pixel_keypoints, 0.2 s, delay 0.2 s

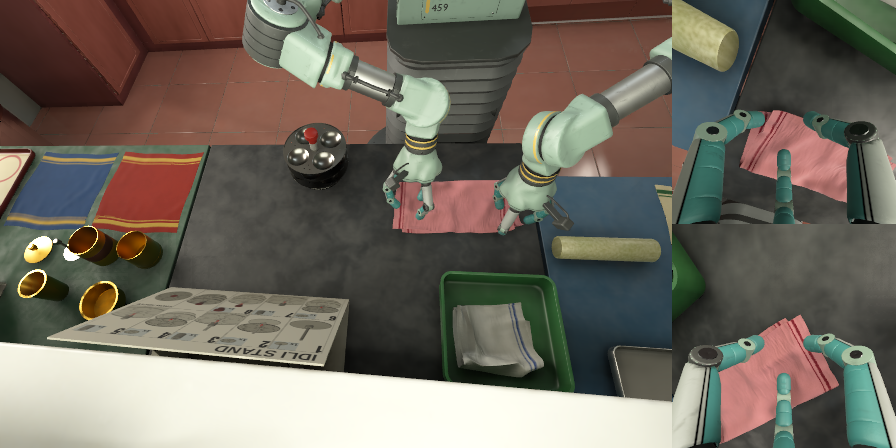R 171 -44 776, 6 70 71, -32 -66 68, 53, tips 0 -34 146, 29 17 147, -31 18 147. L 371 -13 735, 14 50 86, -62 72 -31, 53, tips 0 34 147, 29 -17 147, -32 -18 147. Base. Camera 751, -12 -44 -89

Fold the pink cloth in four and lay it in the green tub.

R607354544612440518600419523t500500500i500500500m501499500 L658473485624504522646471496t500500500i500500500m502502500 B500500500
